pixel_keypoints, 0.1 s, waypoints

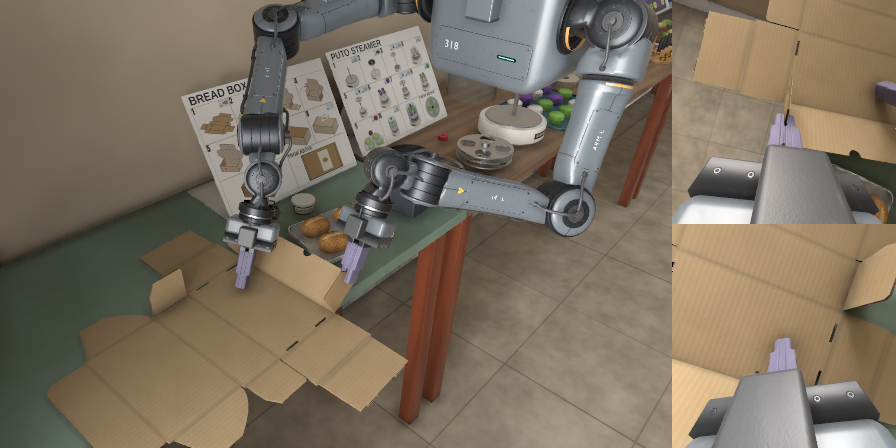R -183 111 1084, -22 96 17, -97 -23 6, 0. L 23 94 1023, -31 93 19, -79 -36 50, 2. Camera 1520, 1 -83 -56

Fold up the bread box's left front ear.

R416494503414585502404583499 L524468505509557516517560521
